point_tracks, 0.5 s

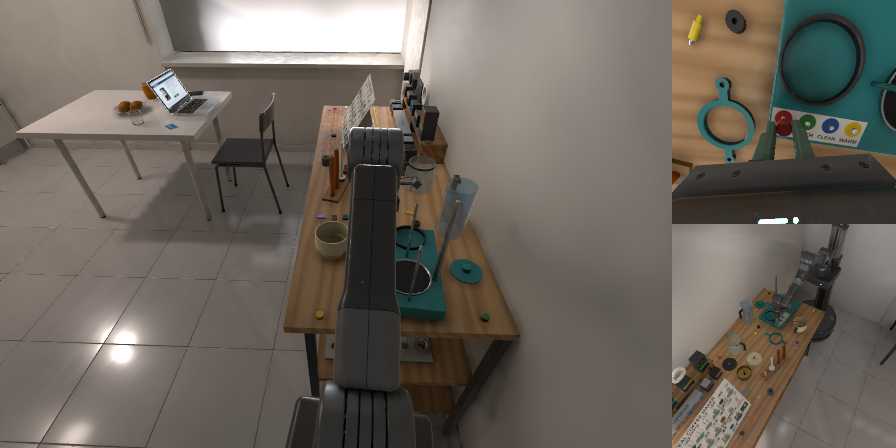R 164 -15 1084, 0 77 64, 13 64 -76, 21. Base. Camera 780, 0 -76 -64
0: (387.3, 189.1, 1.007)
1: (382.0, 215.0, 1.099)
2: (384.9, 222.6, 1.068)
base: (0.000, 0.000, 0.000)

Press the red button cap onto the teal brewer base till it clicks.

0: (386.6, 189.4, 1.006)
1: (382.1, 217.1, 1.091)
2: (383.6, 220.8, 1.076)
